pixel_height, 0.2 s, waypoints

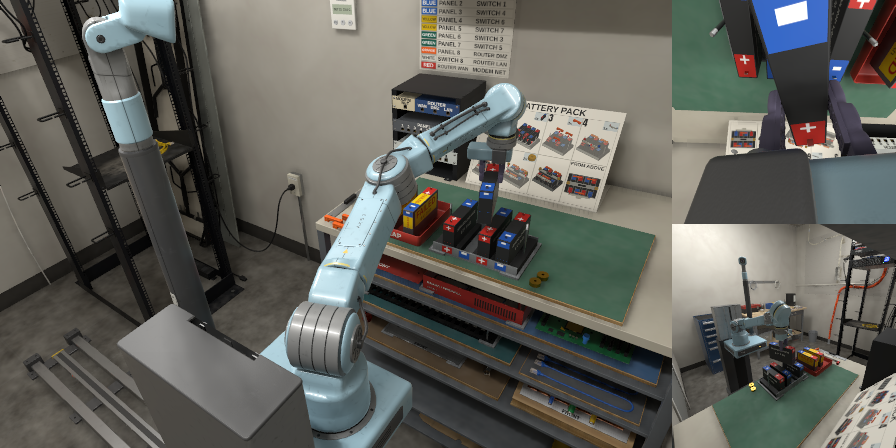R 359 603 1093, 1 100 0, -93 1 37, 34. Base. Camera 836, -5 54 84, 100 9 0

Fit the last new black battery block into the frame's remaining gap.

R490176230499523500492 B500500500
